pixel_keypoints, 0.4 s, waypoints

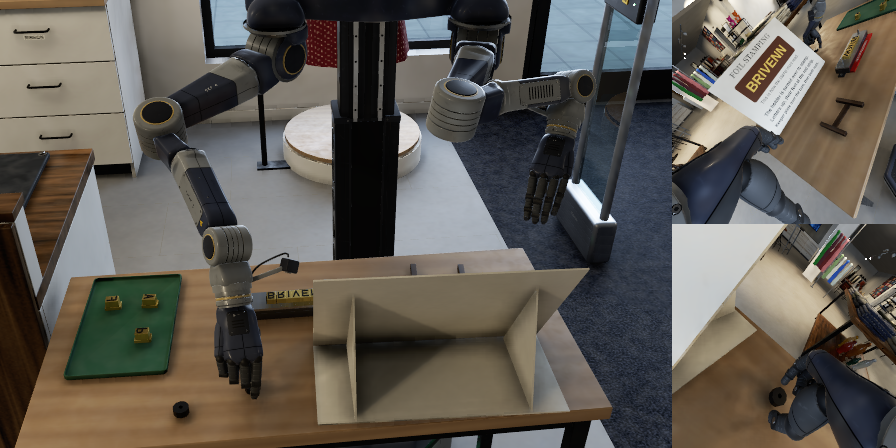R -143 268 1259, 1 84 54, 21 53 -82, 24, tips 15 19 124, 15 74 125, 6 44 75, -10 40 66, -22 39 60. L 406 -45 1488, 0 84 54, 43 -49 76, 96, tips 15 12 123, 21 -106 124, 4 -106 125, -13 -107 122, -28 -104 102. Base. Camera 927, -1 -84 -54

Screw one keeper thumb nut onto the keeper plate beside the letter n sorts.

R412658503414722505418753501t500500500i500500500m500500500r500500500l500500500 L707386500705446500692486500
